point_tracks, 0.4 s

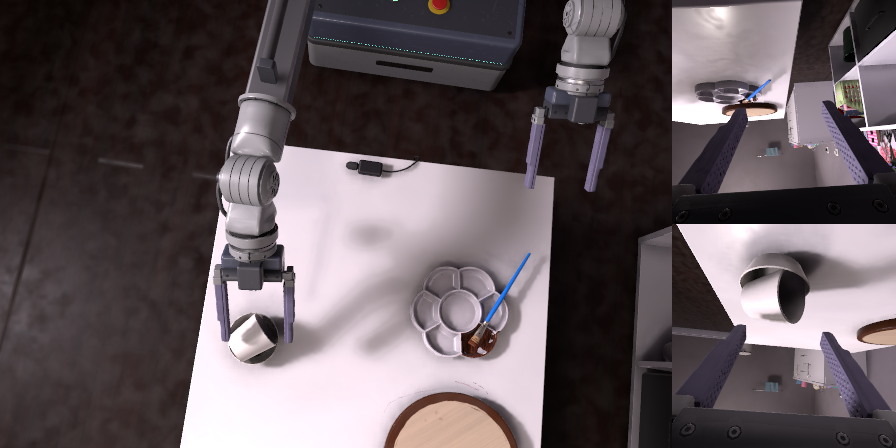R -115 158 875, -2 90 44, 100 2 -1, 80. L 340 -65 909, -4 92 38, 100 5 -1, 80. Camera 972, 0 -21 -98
0: (252.6, 260.1, 0.822)
1: (222.1, 330.8, 0.876)
2: (290.7, 332.4, 0.875)
10: (575.2, 100.9, 0.863)
11: (592.8, 181.9, 0.909)
12: (526.5, 178.6, 0.910)

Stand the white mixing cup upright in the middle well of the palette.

0: (299.9, 265.4, 0.819)
1: (237.9, 307.3, 0.879)
2: (294.5, 345.6, 0.869)
10: (575.2, 101.0, 0.863)
11: (592.8, 182.0, 0.909)
12: (526.5, 178.7, 0.910)
